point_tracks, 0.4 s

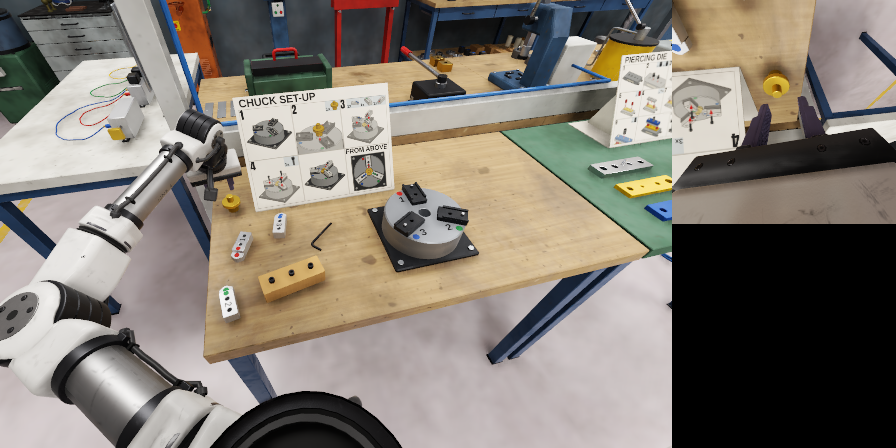R -293 -93 748, -19 34 92, -91 29 -30, 38. Base. Head -14 46. Camera 580, 0 -70 -72
0: (210.4, 161.1, 0.638)
1: (231.5, 183.4, 0.757)
2: (208.0, 189.2, 0.740)
base: (0.000, 0.000, 0.000)
head: (-0.243, 0.802)

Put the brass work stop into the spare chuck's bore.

0: (213.3, 163.1, 0.650)
1: (233.5, 184.7, 0.769)
2: (210.5, 190.5, 0.752)
